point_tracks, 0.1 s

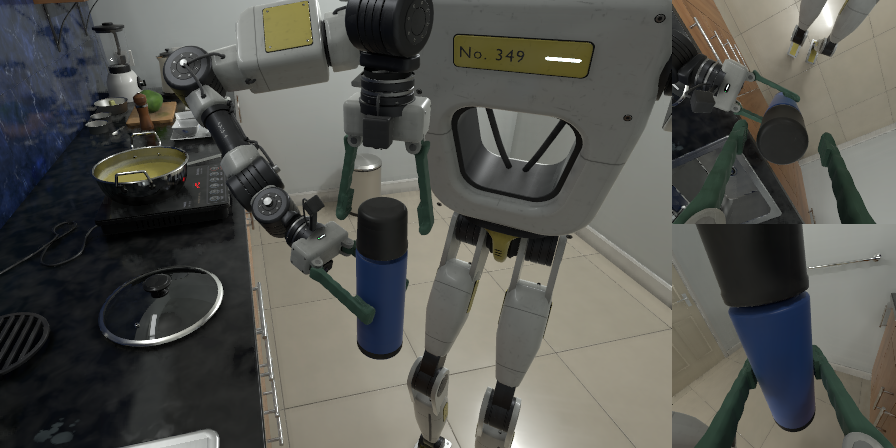R 73 115 697, 72 54 -44, -68 40 -62, 71. L 67 -13 620, 3 85 53, 92 17 -34, 104. Camera 640, -3 -85 -52
0: (326.8, 252.7, 0.749)
1: (398.5, 282.2, 0.725)
2: (362.8, 311.7, 0.669)
10: (385.2, 130.8, 0.557)
11: (427.1, 221.1, 0.599)
12: (341.6, 206.3, 0.641)

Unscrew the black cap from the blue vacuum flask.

0: (326.9, 251.9, 0.748)
1: (397.1, 282.8, 0.721)
2: (364.9, 309.3, 0.670)
10: (385.5, 141.6, 0.566)
11: (426.4, 230.4, 0.607)
12: (342.4, 214.7, 0.650)
